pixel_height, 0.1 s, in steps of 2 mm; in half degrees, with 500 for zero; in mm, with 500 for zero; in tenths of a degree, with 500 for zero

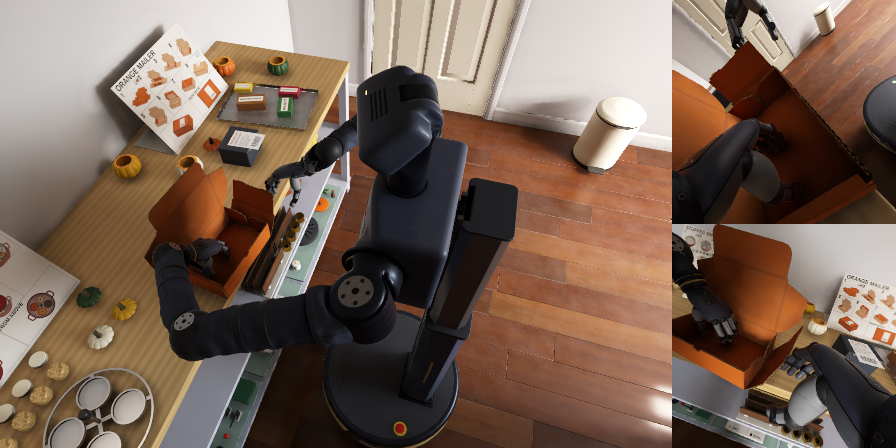R -198 996 820, -26 91 -33, -93 -14 34, 55, tips 15 12 124, 21 83 125, 4 82 126, -13 83 121, -27 84 110. L -387 1084 642, -1 100 1, -46 0 -89, 55, tips 15 -12 124, 21 -82 125, 4 -82 125, -12 -82 121, -28 -84 109. Base. Camera 1951, -3 81 59, 100 3 0

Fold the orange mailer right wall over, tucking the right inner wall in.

R274200482508478494501t500500500i500501500r500500500l500500500 L218268428499500499498t500499500i500501500m500500500r500500500l500500500 B500500500
